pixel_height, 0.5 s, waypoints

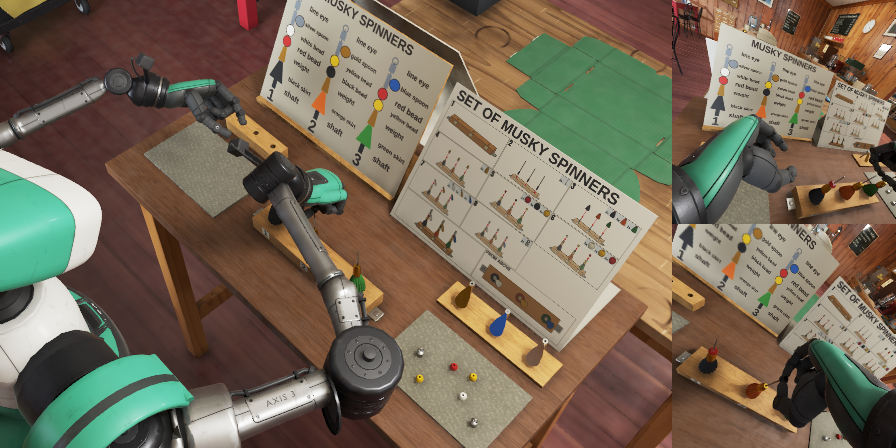R -29 1024 797, 0 100 0, 72 0 70, 2, tips 18 34 106, 18 58 107, 6 44 65, -10 42 57, -22 41 52. L -189 1003 993, 68 50 -53, -62 1 -78, 14, tips 15 -27 124, 15 -68 126, 6 -43 74, -10 -40 66, -21 -39 60. Base. Camera 1181, 0 80 60, 100 -1 0

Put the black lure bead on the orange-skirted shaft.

R315217145500500500498t500504498i501495498m500500500r500500500l500500500 L232124178500500500499t500500500i500501500m500500500r500500500l500500500 B500500500
